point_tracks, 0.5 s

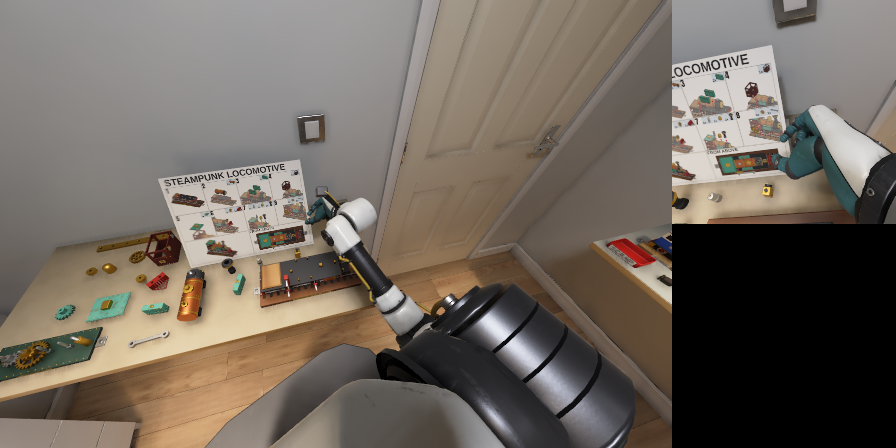R -84 -23 724, -71 42 57, 10 -74 67, 11, tips 15 28 124, 15 66 125, 7 44 74, -10 41 66, -21 39 60. Base. Head -34 48. Camera 677, 0 -67 -75
0: (335.1, 197.7, 0.655)
1: (307.5, 219.5, 0.713)
2: (309.3, 212.4, 0.734)
3: (0.015, 0.028, 0.124)
4: (0.015, 0.066, 0.125)
5: (0.007, 0.044, 0.074)
6: (-0.010, 0.041, 0.066)
7: (-0.021, 0.039, 0.060)
base: (0.000, 0.000, 0.000)
head: (-0.601, 0.837)

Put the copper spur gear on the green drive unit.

0: (342.1, 189.0, 0.672)
1: (314.4, 210.7, 0.730)
2: (316.5, 203.1, 0.754)
3: (0.015, 0.025, 0.125)
4: (0.015, 0.069, 0.125)
5: (0.006, 0.043, 0.073)
6: (-0.010, 0.041, 0.065)
